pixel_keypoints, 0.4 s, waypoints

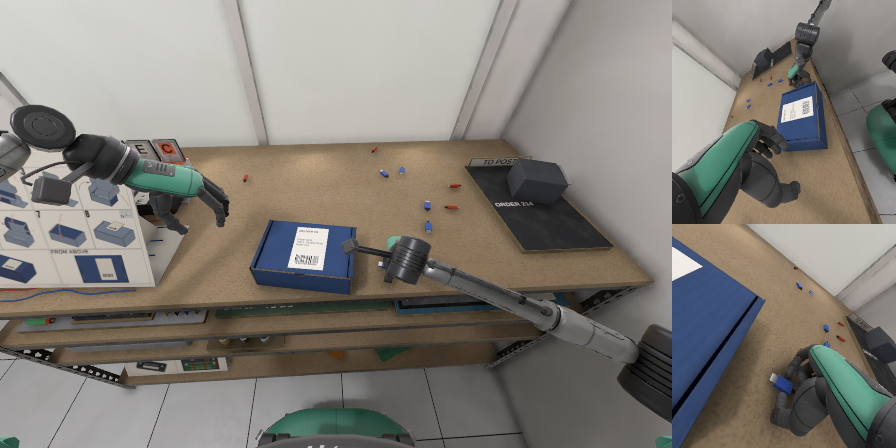R 133 110 605, 1 67 74, 27 -71 65, 12, tips 17 28 106, 17 65 107, 6 44 64, -10 42 57, -22 41 51. L -255 0 459, 0 68 73, -93 27 -25, 50, tips 15 -14 124, 21 -79 125, 4 -80 126, -13 -80 121, -27 -82 109. Base. Head 0 42. Camera 1333, 0 -68 -73

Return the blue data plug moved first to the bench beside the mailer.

R561520502550581484554550517t496479501i497521501m500499509r500499507l500499506 L333418500343507499386490502t500500500i500500500m500500500r500499500l500500500 B500500500
